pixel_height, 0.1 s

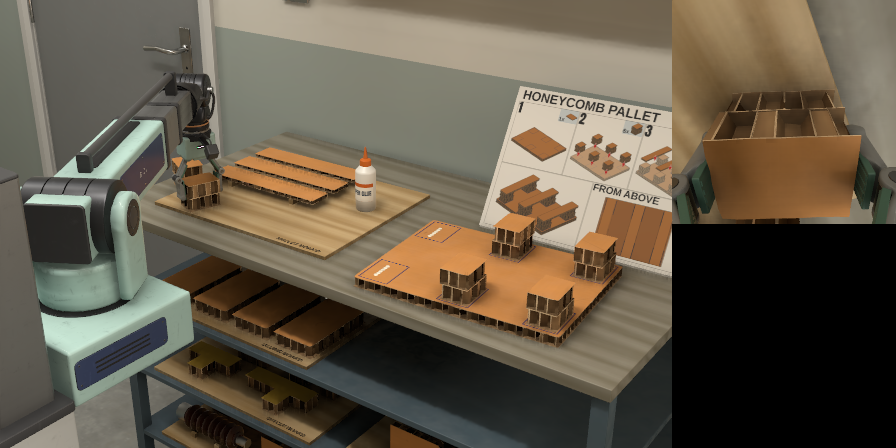R -312 802 1957, 0 100 0, -86 0 -52, 73. Camera 843, -1 41 91, 100 2 0

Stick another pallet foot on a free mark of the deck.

R201180066500499500498
